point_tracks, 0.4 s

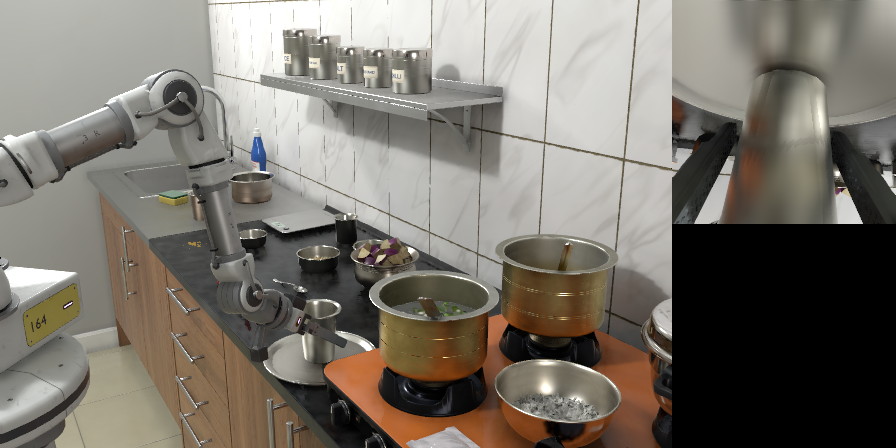R -24 216 1383, 57 39 72, -72 -18 67, 80. Camera 599, -3 -96 -29
0: (284.5, 315.6, 1.297)
1: (341.5, 341.5, 1.350)
2: (305.0, 326.7, 1.417)

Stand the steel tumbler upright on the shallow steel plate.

0: (279.1, 314.8, 1.286)
1: (336.8, 341.0, 1.340)
2: (300.2, 326.1, 1.406)
